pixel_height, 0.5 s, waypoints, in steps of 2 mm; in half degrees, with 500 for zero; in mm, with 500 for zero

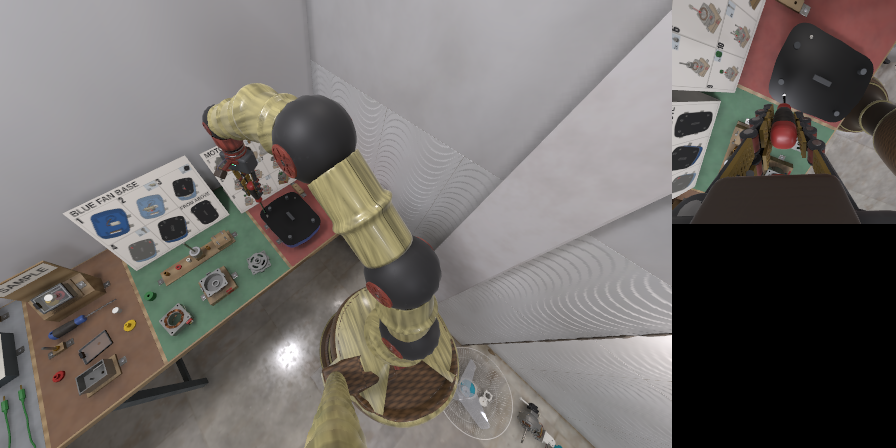R -294 648 513, 0 100 0, 93 0 -37, 28. Camera 1704, 0 87 50, 100 0 0

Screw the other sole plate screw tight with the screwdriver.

R253189528500360500472
